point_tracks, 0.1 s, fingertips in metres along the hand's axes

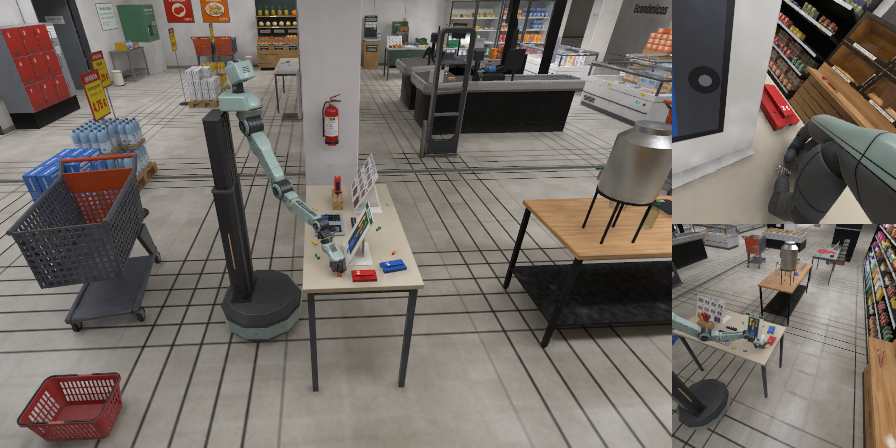R 7 247 2035, 0 85 53, 56 43 -70, 11, tips 22 35 129, 23 78 130, 8 52 90, -13 48 80. Base. Camera 2133, 0 -85 -52
0: (336.3, 250.9, 1.972)
1: (334.7, 267.5, 2.046)
2: (338.0, 270.6, 2.024)
3 thumb: (0.022, 0.035, 0.129)
4 index: (0.023, 0.078, 0.130)
5 middle: (0.008, 0.052, 0.090)
6 ring: (-0.013, 0.048, 0.080)
base: (0.000, 0.000, 0.000)

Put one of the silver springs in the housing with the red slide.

0: (336.3, 251.4, 1.974)
1: (334.7, 268.0, 2.048)
2: (338.0, 271.1, 2.026)
3 thumb: (0.022, 0.034, 0.129)
4 index: (0.023, 0.077, 0.131)
